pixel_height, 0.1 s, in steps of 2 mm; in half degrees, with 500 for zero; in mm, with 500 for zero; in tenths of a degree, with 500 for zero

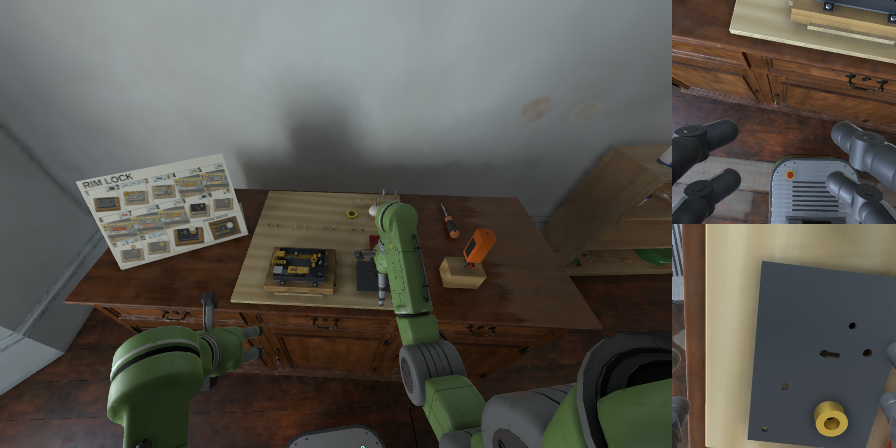R 139 676 408, 0 100 -1, -9 1 100, 126, tips 18 -74 147, 18 74 147, -18 74 147, -18 -74 147. L -202 538 177, -5 91 42, 99 0 12, 58, tips 18 37 147, 18 -37 147, -18 -37 147, -18 37 147. Base. Camera 1689, 0 73 68, 100 0 0

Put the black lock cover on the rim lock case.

R381270505501513500500t500500500i500500500m500500500r500500500 L234342575500500500499i500500500m500500500r500501501 B500500500
